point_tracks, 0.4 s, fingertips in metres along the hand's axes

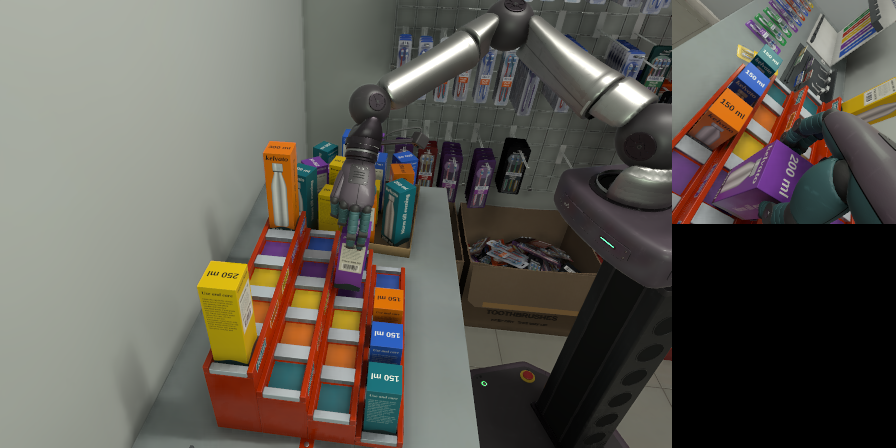R 39 18 853, -11 80 59, -13 58 -81, 47, tips 16 14 125, 24 76 126, 6 76 125, -10 43 56, -22 42 51. Base. Camera 721, 1 -81 -59
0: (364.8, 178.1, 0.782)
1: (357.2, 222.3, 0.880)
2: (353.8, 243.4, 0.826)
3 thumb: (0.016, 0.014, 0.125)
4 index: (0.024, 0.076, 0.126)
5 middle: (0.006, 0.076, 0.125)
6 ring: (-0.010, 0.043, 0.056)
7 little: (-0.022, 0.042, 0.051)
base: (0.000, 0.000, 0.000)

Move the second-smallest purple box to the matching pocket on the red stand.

0: (365.5, 182.8, 0.787)
1: (357.4, 228.5, 0.879)
2: (355.0, 245.0, 0.837)
3 thumb: (0.017, 0.034, 0.122)
4 index: (0.023, 0.065, 0.124)
5 middle: (0.006, 0.066, 0.122)
6 ring: (-0.010, 0.043, 0.055)
7 little: (-0.021, 0.041, 0.052)
